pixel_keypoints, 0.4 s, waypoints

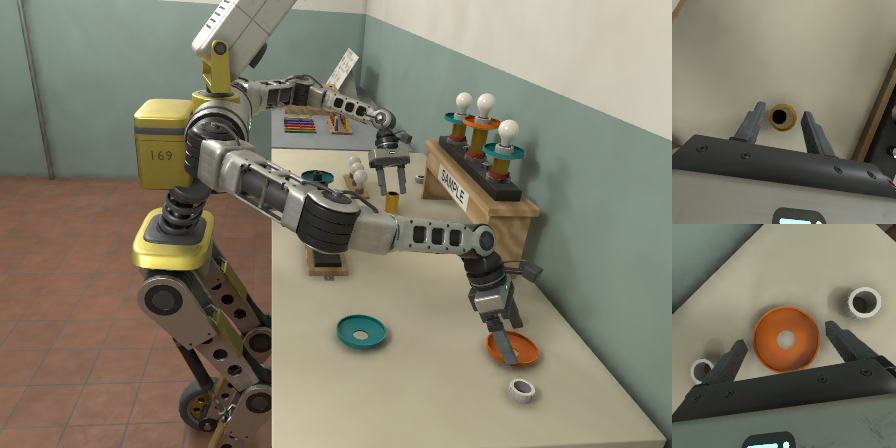R 333 216 961, 41 89 20, -39 37 -84, 110. L 167 -97 1483, 13 99 -6, -93 10 -36, 51. Base. Camera 618, 7 -90 -43

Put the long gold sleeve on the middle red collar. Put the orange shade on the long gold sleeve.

R650597507 L549399506544461507566458506 B500500500
